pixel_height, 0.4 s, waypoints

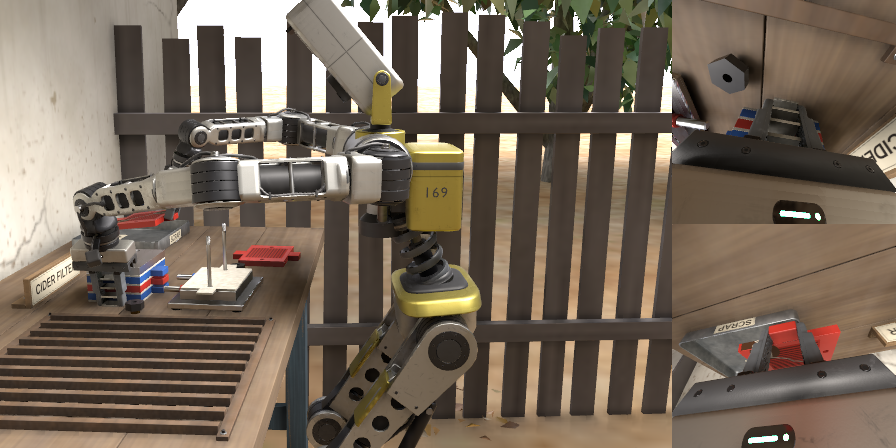R -410 356 1779, -31 95 3, -11 0 -99, 35. L -443 447 1367, 2 98 21, -99 0 10, 31. Base. Camera 461, 0 21 98, 100 0 0

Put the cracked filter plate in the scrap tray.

R156217074500501501465 L111297015500500500469 B500500500
